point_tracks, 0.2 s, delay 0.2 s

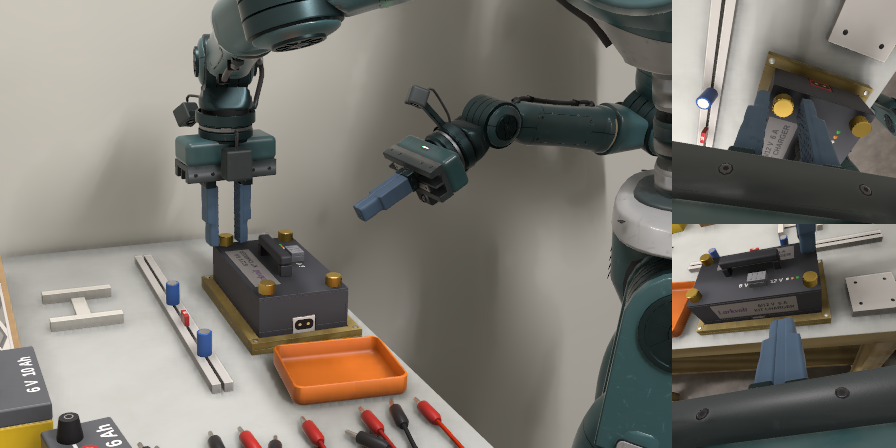R 38 -19 1230, -79 55 -26, -48 -29 83, 0. L -133 11 1196, -3 95 31, 89 -12 44, 26. Base. Camera 451, 3 -95 -30
0: (438.6, 156.5, 1.262)
1: (369.3, 210.1, 1.222)
2: (361.2, 205.7, 1.239)
10: (224.7, 135.4, 1.159)
11: (243.2, 229.8, 1.207)
12: (207.6, 234.5, 1.186)
base: (0.000, 0.000, 0.000)

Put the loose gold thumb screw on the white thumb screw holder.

0: (438.6, 156.4, 1.262)
1: (369.4, 210.0, 1.222)
2: (361.2, 205.6, 1.239)
10: (224.8, 135.3, 1.159)
11: (236.4, 230.7, 1.203)
12: (214.7, 233.5, 1.190)
